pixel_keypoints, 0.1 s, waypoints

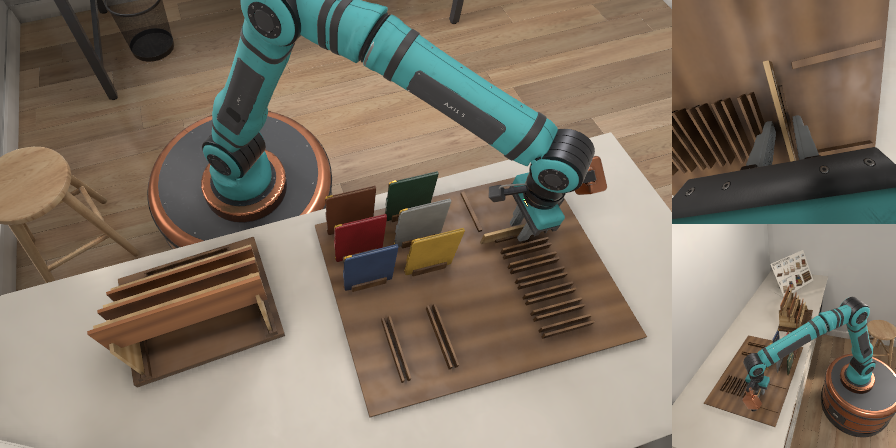R 376 9 1024, 1 50 86, -26 -83 49, 26. Base. Camera 930, -1 -50 -86

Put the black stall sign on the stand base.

R702456498684510505680498492 B500500500
